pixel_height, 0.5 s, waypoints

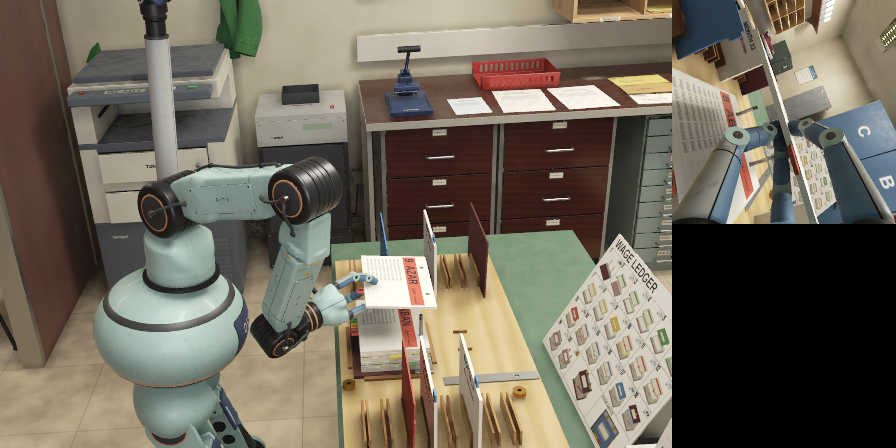R 29 878 1494, 81 -5 58, 43 -63 -65, 1, tips 0 -7 145, 8 7 147, -7 0 145. Base. Camera 1058, -2 44 90, 100 5 0

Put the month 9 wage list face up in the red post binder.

R361295158500499499522t500521486i473480477m527489479 B500500500
